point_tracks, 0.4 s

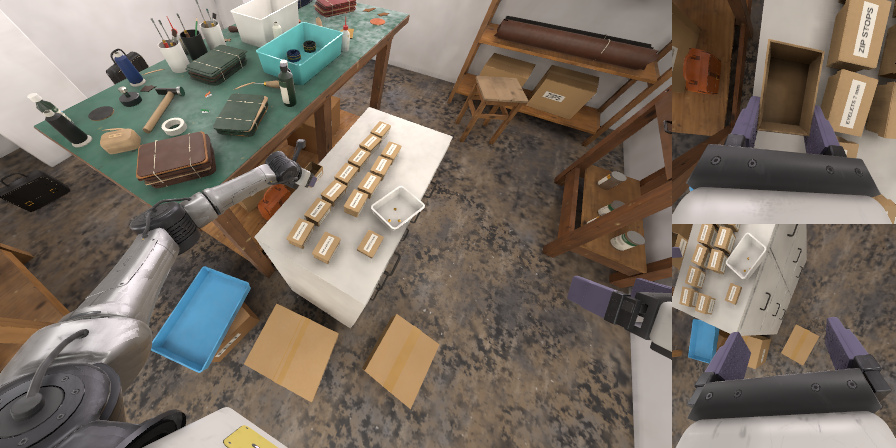R 415 102 334, -5 -19 98, 100 5 7, 94. L -112 -171 839, 31 -1 95, 85 45 -27, 54. Base. Head 26 60. Camera 721, 0 -50 -87
0: (770.0, 352.2, 0.217)
1: (577.3, 290.1, 0.331)
2: (647.3, 292.5, 0.338)
10: (289.0, 170.6, 0.724)
11: (313.2, 181.3, 0.829)
12: (297.2, 173.5, 0.848)
base: (0.000, 0.000, 0.000)
head: (0.450, 1.051)

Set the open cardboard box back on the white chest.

0: (770.4, 352.3, 0.217)
1: (577.6, 290.1, 0.331)
2: (647.6, 292.5, 0.338)
10: (290.4, 179.9, 0.765)
11: (313.0, 188.7, 0.870)
12: (298.1, 181.4, 0.888)
